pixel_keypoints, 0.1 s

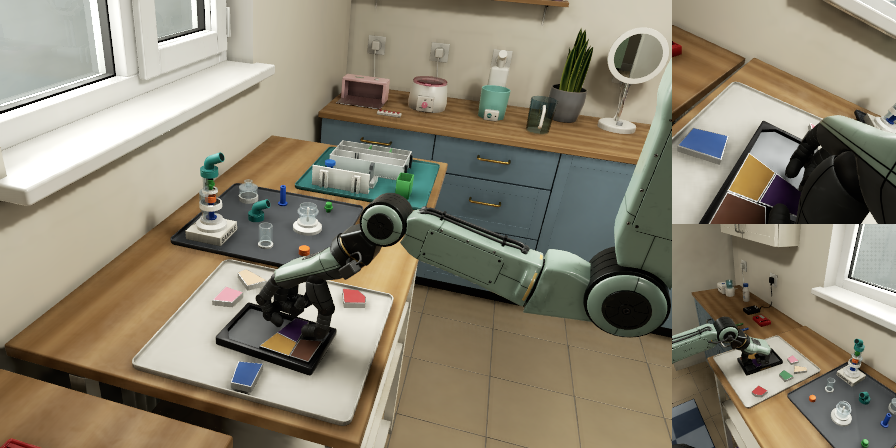R -74 182 951, -15 94 30, -90 -25 36, 20, tips 22 29 129, 23 84 130, 8 52 88, -13 48 79. Camera 1450, 6 -88 -46

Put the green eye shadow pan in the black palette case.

R466552495468656495445643497t500498500i499502500m500500500r500500501
